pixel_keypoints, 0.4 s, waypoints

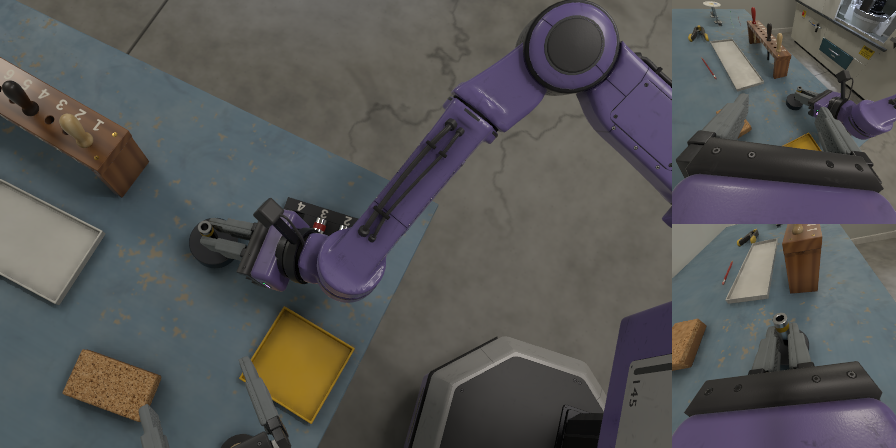R -162 15 819, -86 -17 49, 34 -89 30, 17. L -133 171 594, -41 -66 63, 90 -41 16, 94. Camera 1700, 0 -31 -95

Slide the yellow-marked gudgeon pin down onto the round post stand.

R453543512380529515385508508 L404894500
